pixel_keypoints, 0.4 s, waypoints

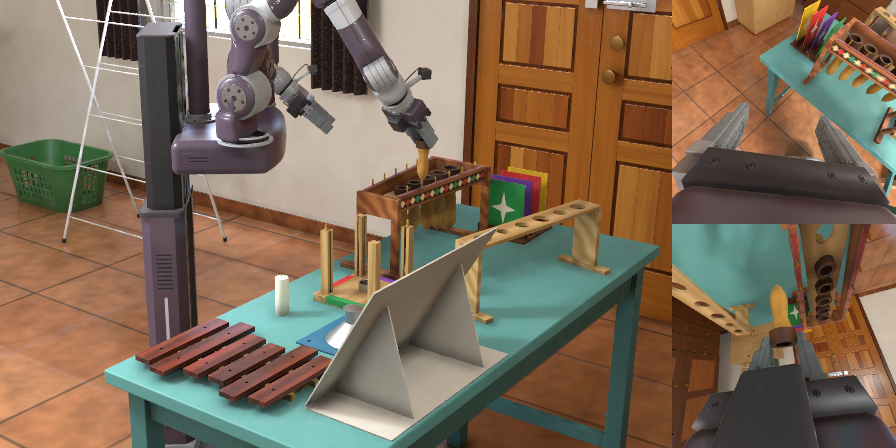R 203 -197 2384, 48 57 67, -68 -24 69, 35. L -22 -277 2878, 75 64 15, -6 29 -96, 94. Base. Camera 926, 0 -95 -32

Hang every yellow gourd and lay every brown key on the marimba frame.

R536317520563367526547363521 L459308500490356500492344500 B500500500
